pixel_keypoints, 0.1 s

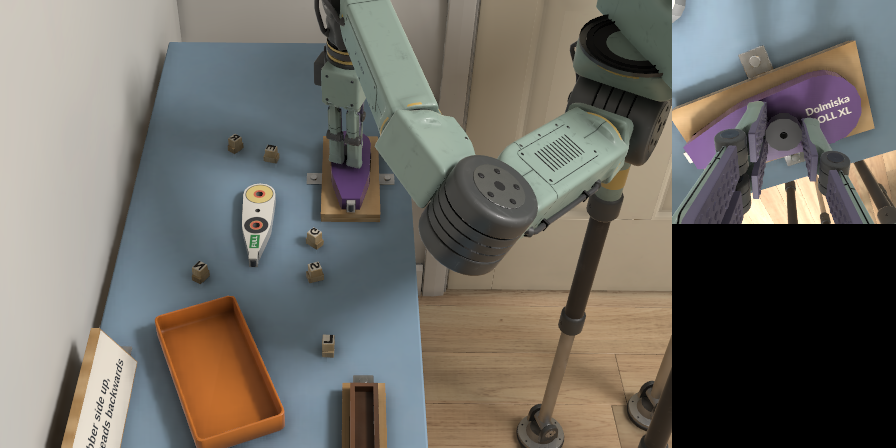R 20 -109 1360, 0 72 69, 37 -64 67, 25. Camera 914, 0 -73 -69

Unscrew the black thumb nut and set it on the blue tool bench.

R514274500515396500512368499
